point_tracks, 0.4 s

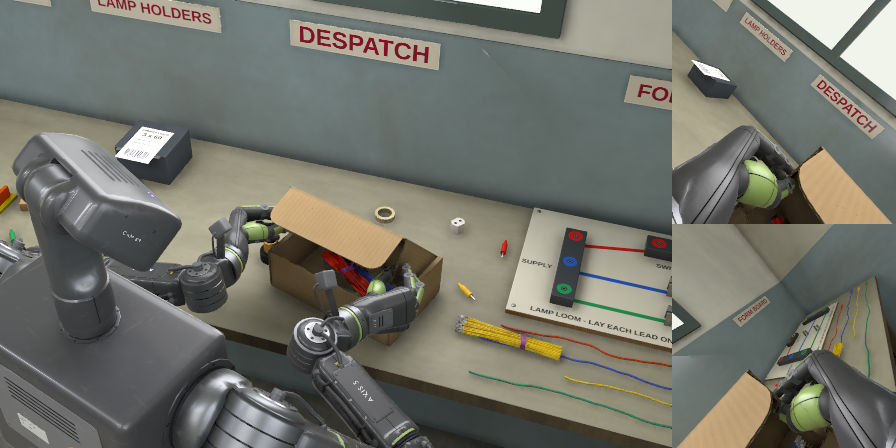R 103 77 1416, 18 -49 85, 98 7 -17, 3, tips 14 37 125, 21 55 127, 4 54 125, -12 50 121, -28 50 109. L -89 -10 1523, 86 -19 48, 48 60 -64, 1, tips 13 -37 124, 20 -54 126, 4 -53 125, -13 -48 121, -28 -49 109. Base. Camera 1114, 0 -76 -64
0: (388.4, 313.3, 1.314)
1: (391.1, 270.0, 1.418)
2: (405.1, 271.1, 1.414)
3: (0.014, 0.037, 0.125)
4: (0.021, 0.055, 0.127)
5: (0.004, 0.054, 0.125)
6: (-0.012, 0.050, 0.121)
7: (-0.028, 0.050, 0.109)
10: (220.8, 230.1, 1.465)
11: (286.7, 220.7, 1.516)
12: (281.4, 213.6, 1.530)
13: (0.013, -0.037, 0.124)
14: (0.020, -0.054, 0.126)
15: (0.004, -0.053, 0.125)
16: (-0.013, -0.048, 0.121)
17: (-0.028, -0.049, 0.109)
base: (0.000, 0.000, 0.000)

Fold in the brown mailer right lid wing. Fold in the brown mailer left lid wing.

0: (396.1, 312.5, 1.311)
1: (380.9, 271.1, 1.420)
2: (418.7, 271.6, 1.413)
3: (0.014, 0.014, 0.124)
4: (0.021, 0.082, 0.125)
5: (0.004, 0.076, 0.125)
6: (-0.012, 0.075, 0.121)
7: (-0.028, 0.077, 0.109)
10: (219.7, 228.8, 1.469)
11: (285.5, 221.0, 1.520)
12: (280.6, 214.1, 1.533)
13: (0.019, -0.055, 0.118)
14: (0.020, -0.042, 0.121)
15: (0.004, -0.048, 0.123)
16: (-0.012, -0.046, 0.121)
